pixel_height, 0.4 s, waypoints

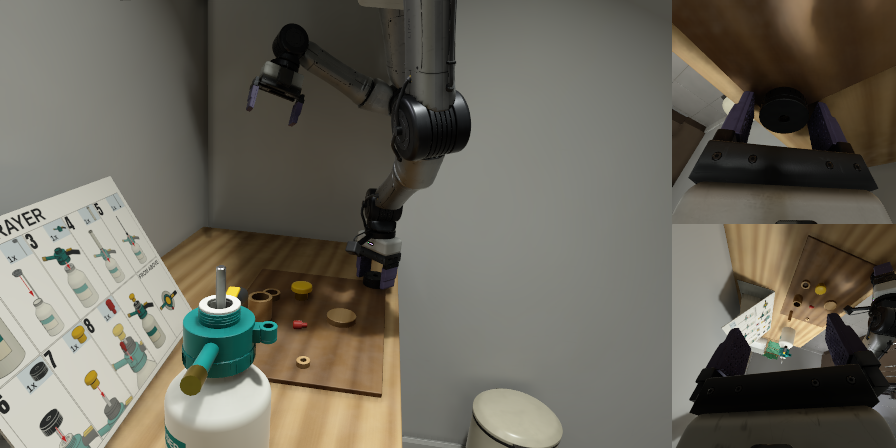R -142 75 1113, -16 91 -39, 92 28 29, 94. L 124 422 1003, 0 100 0, -64 0 77, 67. Base. Camera 450, 2 29 96, 100 -8 0

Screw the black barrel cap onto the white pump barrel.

L374276029500500500473 B500500500
